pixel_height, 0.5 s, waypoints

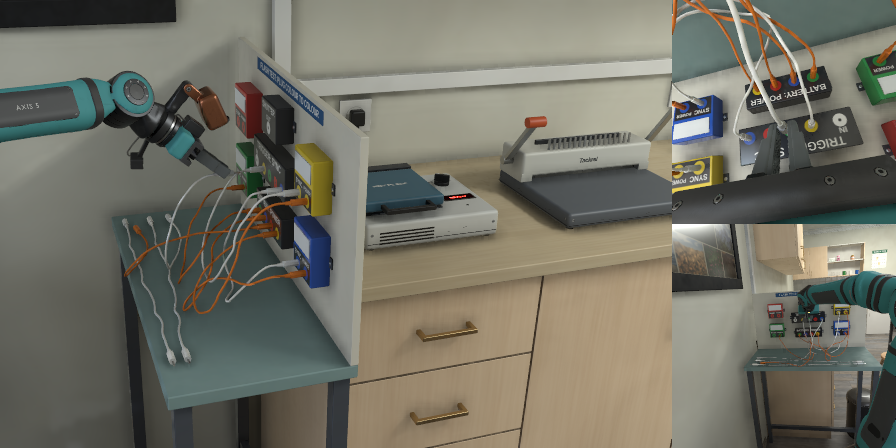R -198 564 1537, 72 65 25, -33 0 94, 11. Base. Camera 797, 1 40 92, 100 -3 0

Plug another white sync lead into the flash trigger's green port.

R236173221501499500490 B500500500
